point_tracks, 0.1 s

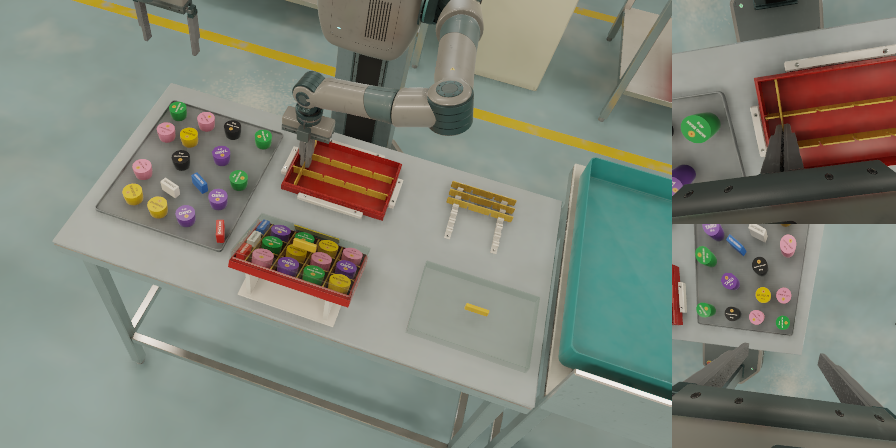R -430 -475 1572, -8 57 82, -94 -32 13, 128. L -82 -173 1650, -9 57 81, 95 30 -12, 2. Base. Camera 1277, 8 -57 -81
0: (163.4, 1.1, 1.474)
1: (196.2, 49.1, 1.563)
2: (144.9, 33.4, 1.582)
10: (307.0, 129.5, 1.552)
11: (308.7, 161.3, 1.649)
12: (301.2, 158.9, 1.651)
base: (0.000, 0.000, 0.000)

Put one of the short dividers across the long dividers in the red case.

0: (163.4, 1.2, 1.474)
1: (196.1, 49.2, 1.563)
2: (144.9, 33.5, 1.582)
10: (306.8, 130.7, 1.556)
11: (308.2, 162.3, 1.653)
12: (301.4, 160.2, 1.655)
base: (0.000, 0.000, -0.001)
